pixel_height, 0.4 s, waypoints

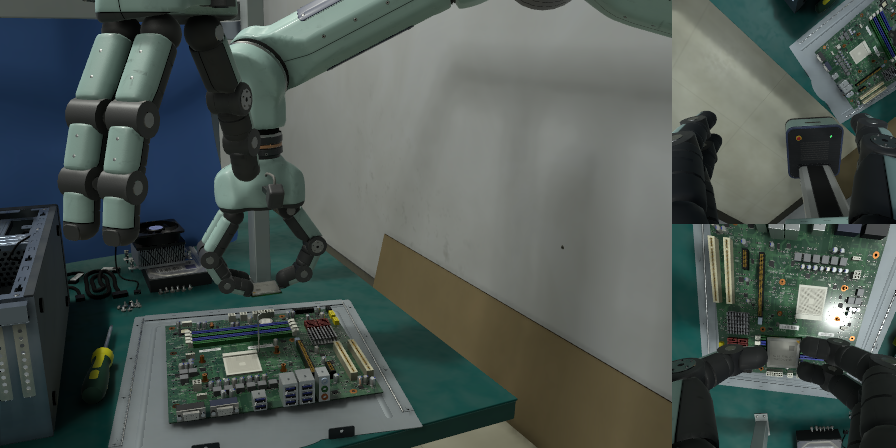R -95 322 792, 0 100 0, -96 0 -29, 32, tips 0 -29 159, 15 26 160, -15 25 160. L -112 105 466, 0 100 0, 36 0 93, 152, tips 0 92 177, 15 -91 178, -15 -91 178. Camera 409, 0 28 96, 100 0 0

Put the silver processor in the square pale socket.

R241309081500503500485t500505498i500496499m500495498 L184180304
